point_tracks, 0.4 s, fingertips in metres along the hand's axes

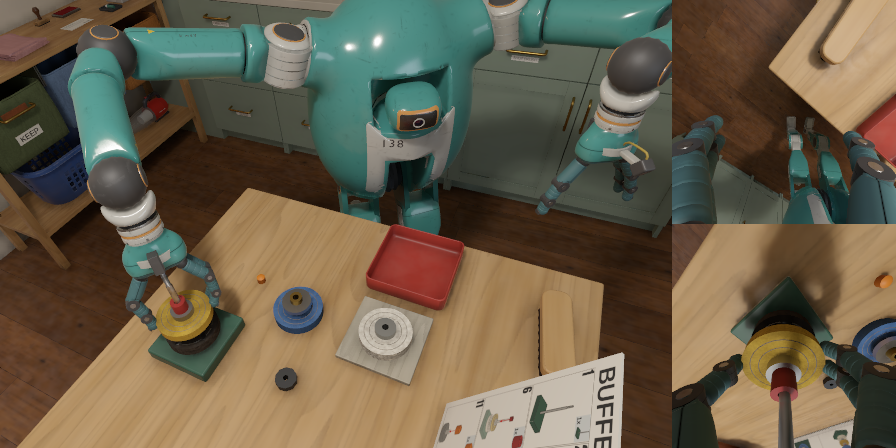R -252 138 737, 19 83 53, 88 -38 27, 81, tips 0 -51 145, 12 46 146, -12 49 146. L 421 -44 762, 8 71 70, -97 21 -10, 126, tips 0 75 145, 12 -74 147, -12 -74 147. Base. Camera 690, -8 -70 -71
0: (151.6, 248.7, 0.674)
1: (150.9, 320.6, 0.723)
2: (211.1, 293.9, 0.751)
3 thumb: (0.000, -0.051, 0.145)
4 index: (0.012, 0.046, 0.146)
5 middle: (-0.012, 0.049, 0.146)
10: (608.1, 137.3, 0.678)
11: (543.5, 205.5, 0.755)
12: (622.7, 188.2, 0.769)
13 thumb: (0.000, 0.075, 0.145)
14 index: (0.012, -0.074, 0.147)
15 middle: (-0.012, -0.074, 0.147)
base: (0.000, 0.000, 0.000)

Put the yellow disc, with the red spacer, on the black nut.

0: (134.1, 218.5, 0.629)
1: (139.7, 295.3, 0.681)
2: (194.8, 271.9, 0.704)
3 thumb: (0.000, -0.046, 0.145)
4 index: (0.012, 0.040, 0.146)
5 middle: (-0.012, 0.042, 0.146)
10: (608.0, 137.2, 0.678)
11: (543.4, 205.4, 0.755)
12: (622.7, 188.1, 0.769)
